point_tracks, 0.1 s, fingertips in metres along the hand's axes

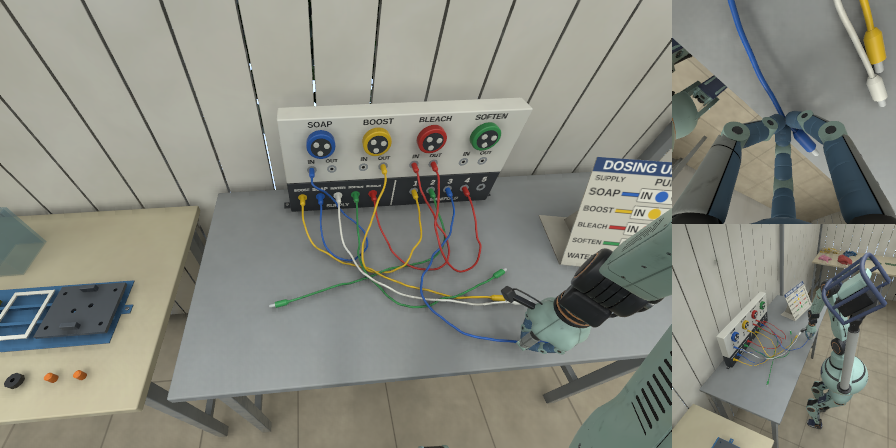R 401 246 625, 0 65 76, 91 -32 27, 0, tips 0 -7 146, 10 5 148, -6 2 146. Base. Head -6 49. Camera 676, 0 -66 -75
0: (561.2, 317.8, 0.534)
1: (524.9, 343.6, 0.622)
2: (532.1, 339.5, 0.628)
3 thumb: (0.000, -0.007, 0.146)
4 index: (0.010, 0.005, 0.148)
5 middle: (-0.006, 0.002, 0.146)
base: (0.000, 0.000, 0.000)
head: (-0.102, 0.851)

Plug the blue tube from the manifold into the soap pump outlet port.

0: (562.5, 316.5, 0.530)
1: (525.1, 343.2, 0.618)
2: (533.7, 338.2, 0.625)
3 thumb: (0.000, 0.006, 0.139)
4 index: (-0.011, -0.006, 0.134)
5 middle: (0.011, -0.006, 0.135)
